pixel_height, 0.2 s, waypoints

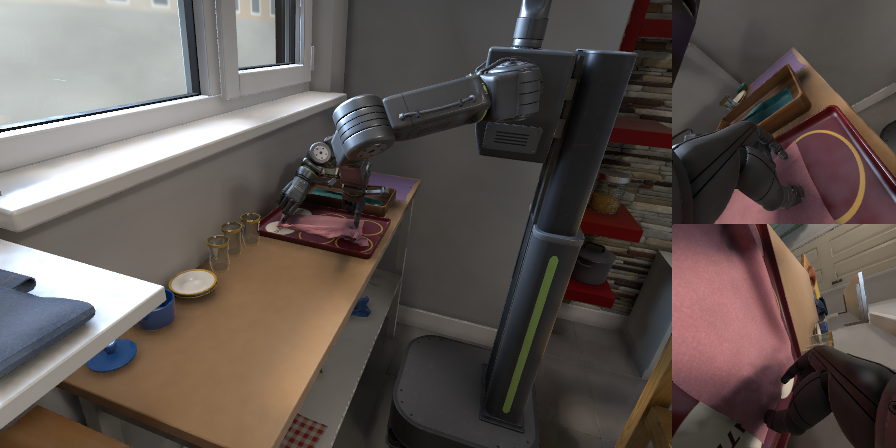R -120 494 1078, -48 88 5, -13 -1 -99, 23, tips 12 14 104, 12 65 105, 5 36 63, -8 33 55, -18 33 50. L 85 494 1070, 0 100 1, -7 1 -100, 23, tips 13 -15 104, 13 -64 106, 5 -36 63, -8 -33 55, -18 -33 50. Base. Camera 514, 2 43 90, 100 -5 0

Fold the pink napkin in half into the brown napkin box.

R285216019499499500501t500500500i500500500m500500499r500500499l499500500 L356220019500500500499t500500501i500500500m500500500r500499499l500500499 B500500500
